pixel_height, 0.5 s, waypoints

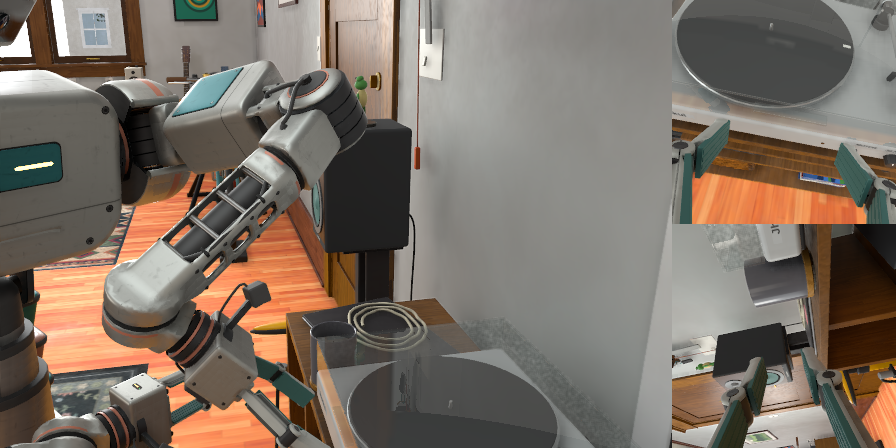R -187 535 871, 67 0 74, 0 100 0, 38. L -36 476 660, 69 71 15, 21 1 -98, 108. Camera 601, 0 31 95, 100 1 0

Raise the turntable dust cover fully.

R222373066 L323423120500500500500
